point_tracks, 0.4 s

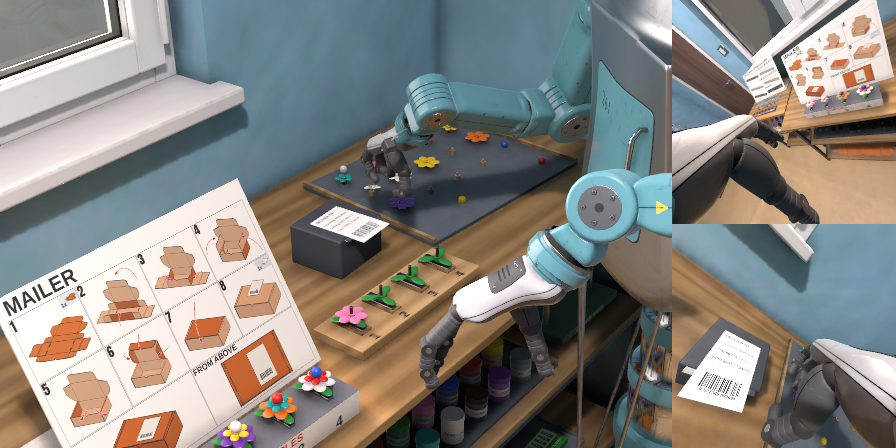R 87 -57 1845, 4 87 48, -55 -39 74, 30, tips 16 16 107, 16 78 108, 6 44 74. L 157 149 1108, 4 87 48, 100 -4 -1, 96, tips 15 12 123, 21 -106 124, 4 -106 125. Base. Camera 971, -4 -87 -49
0: (384.5, 125.9, 1.787)
1: (394.3, 195.3, 1.826)
2: (377.3, 184.8, 1.863)
3: (0.016, 0.016, 0.107)
4: (0.016, 0.078, 0.108)
5: (0.006, 0.044, 0.074)
10: (491.4, 268.4, 1.050)
11: (543.7, 365.6, 1.108)
12: (431.3, 369.7, 1.109)
13: (0.015, 0.012, 0.123)
14: (0.021, -0.106, 0.124)
15: (0.004, -0.106, 0.125)
base: (0.000, 0.000, 0.000)

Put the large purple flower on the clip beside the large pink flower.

0: (396.0, 121.7, 1.882)
1: (403.9, 188.1, 1.920)
2: (389.7, 177.5, 1.959)
10: (491.2, 268.6, 1.051)
11: (543.7, 365.8, 1.108)
12: (431.3, 369.9, 1.109)
